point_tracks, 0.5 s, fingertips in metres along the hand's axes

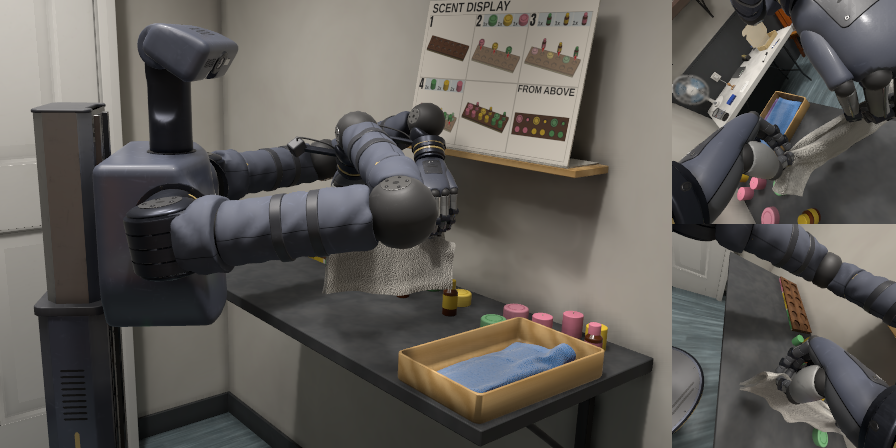R 11 12 1392, -1 97 24, -6 -24 97, 1, tips 15 43 122, 22 59 125, 4 60 125, -12 56 122, -27 57 109. L 166 12 1403, -2 97 23, -7 -24 97, 0, tips 18 -42 123, 20 -59 126, 3 -55 124, -13 -52 121, -28 -54 109. Base. Camera 1342, 1 -97 -24
0: (341.9, 166.1, 1.364)
1: (341.4, 230.9, 1.382)
2: (340.6, 228.2, 1.402)
3 thumb: (0.015, 0.043, 0.122)
4 index: (0.022, 0.059, 0.125)
5 middle: (0.004, 0.060, 0.125)
6 ring: (-0.012, 0.056, 0.122)
7 little: (-0.027, 0.057, 0.109)
10: (426.0, 166.6, 1.375)
11: (422.0, 228.3, 1.413)
12: (424.0, 230.9, 1.393)
13 thumb: (0.018, -0.042, 0.123)
14 index: (0.020, -0.059, 0.126)
15 middle: (0.003, -0.055, 0.124)
16 ring: (-0.013, -0.052, 0.121)
17 little: (-0.028, -0.054, 0.109)
base: (0.000, 0.000, 0.000)

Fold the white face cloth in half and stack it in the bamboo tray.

0: (361.0, 173.3, 1.317)
1: (361.3, 240.3, 1.336)
2: (357.7, 237.5, 1.355)
3 thumb: (0.017, 0.057, 0.116)
4 index: (0.021, 0.049, 0.121)
5 middle: (0.004, 0.056, 0.123)
6 ring: (-0.012, 0.055, 0.122)
10: (441.3, 170.4, 1.362)
11: (435.7, 232.6, 1.400)
12: (440.3, 235.2, 1.381)
13 thumb: (0.017, -0.058, 0.116)
14 index: (0.021, -0.047, 0.122)
15 middle: (0.004, -0.052, 0.123)
16 ring: (-0.013, -0.052, 0.122)
